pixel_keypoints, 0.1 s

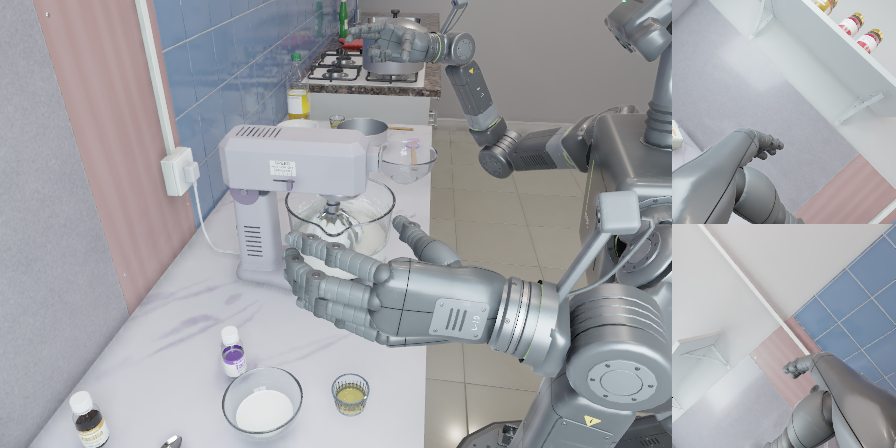R 83 -349 962, -47 50 -73, -86 -46 24, 96, tips 15 -12 123, 24 104 125, 6 106 125, -10 39 68, -21 39 60. L 16 10 442, -55 -43 72, 83 -16 54, 96, tips 15 12 123, 21 -105 124, 4 -106 125, -13 -106 122, -28 -104 102. Camera 666, -1 -85 -52

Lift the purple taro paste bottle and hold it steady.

R568211484567248487522221484t500511501i500486501m500488500r500501498l501500499 L564624541534511531440531567t500489501i500512501m500512500r500512500l500509504
